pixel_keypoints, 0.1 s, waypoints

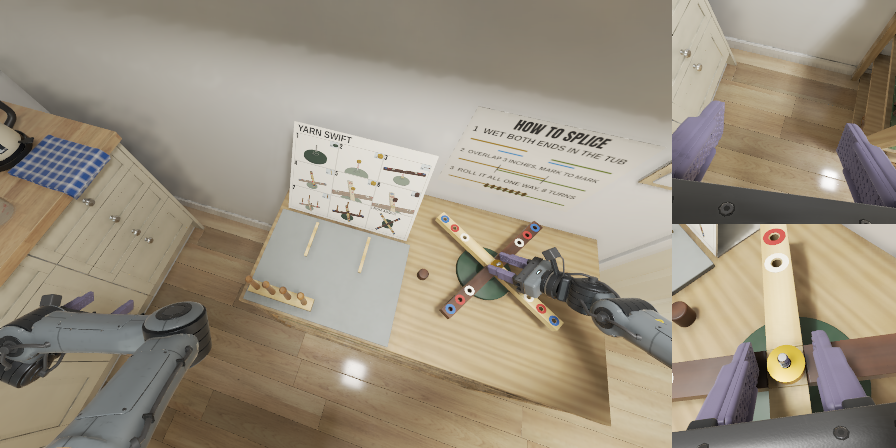R 465 114 816, -49 -24 84, 76 -59 28, 46. L -593 205 744, 3 -29 96, 97 22 4, 94. Camera 887, 0 -43 -90

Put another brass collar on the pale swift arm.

R714588480659573483673551483 L231660500
